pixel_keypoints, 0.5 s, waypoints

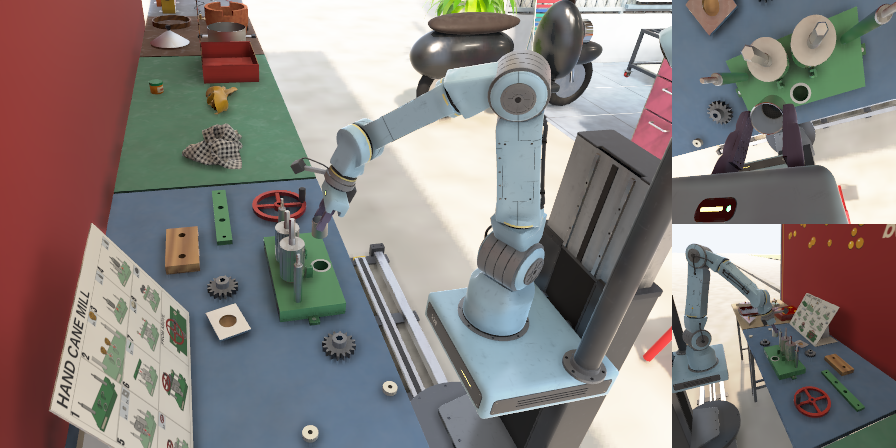R -36 -20 1179, -44 76 47, -11 -57 81, 35. Base. Camera 1650, 5 -82 -57

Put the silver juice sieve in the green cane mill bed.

R509462572487527576486511567 B500500500
